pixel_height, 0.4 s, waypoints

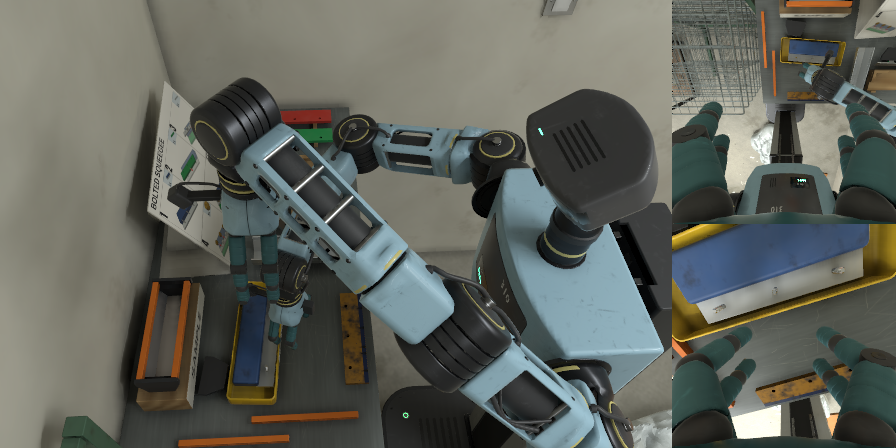R -85 1042 520, 1 100 0, 30 -1 96, 60, tips 19 -38 131, 19 38 131, -19 38 131, -19 -38 131. L -94 581 400, 0 100 0, -4 0 100, 112, tips 19 66 131, 19 -66 131, -19 -66 131, -19 66 131. Base. Camera 1125, 1 80 61, 100 -1 0

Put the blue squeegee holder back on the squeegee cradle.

R277323081500469500501i500500500m500500500r500500500 L259249544 B500500500
